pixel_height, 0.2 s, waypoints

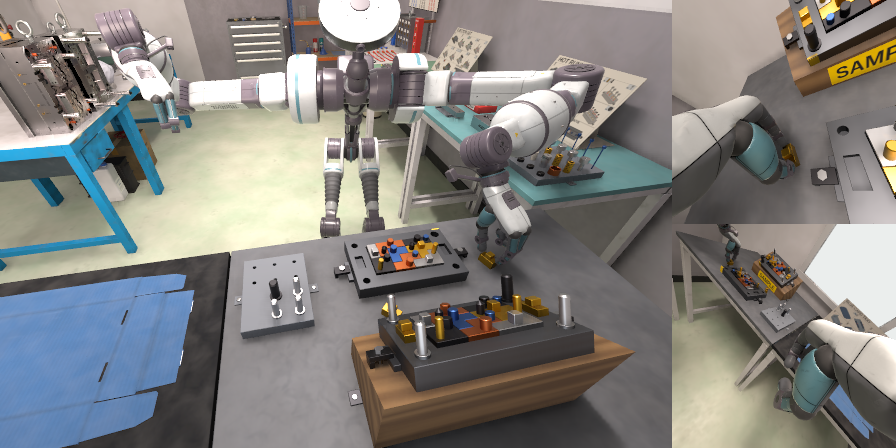R -447 326 791, 0 100 -1, 57 0 -82, 10, tips 24 37 133, 26 80 136, 9 54 93. L 379 533 525, 0 100 0, -52 0 85, 16, tips 21 -33 153, 23 -84 155, 9 -54 92. Base. Camera 573, -1 64 77, 100 1 0

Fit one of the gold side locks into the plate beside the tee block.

R172130247t500500500i500499500m500500499 L490253031500500501512t500509500i499491500m500500499 B500500500
